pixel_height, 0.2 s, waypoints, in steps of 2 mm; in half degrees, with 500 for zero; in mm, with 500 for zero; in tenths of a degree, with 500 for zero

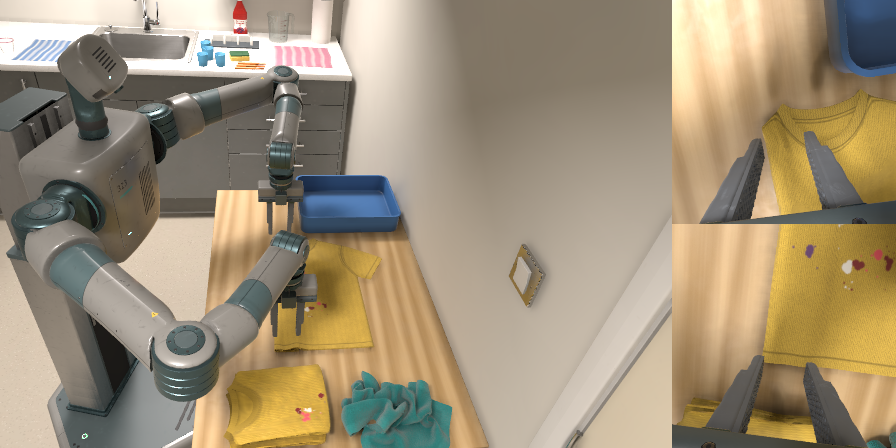R -42 945 801, 0 100 0, 99 0 13, 45. L -94 944 1193, 0 100 0, 99 0 13, 45. Base. Camera 1798, 5 61 79, 100 -8 0

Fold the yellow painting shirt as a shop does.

R305328426499500500501 L294229426500501500500
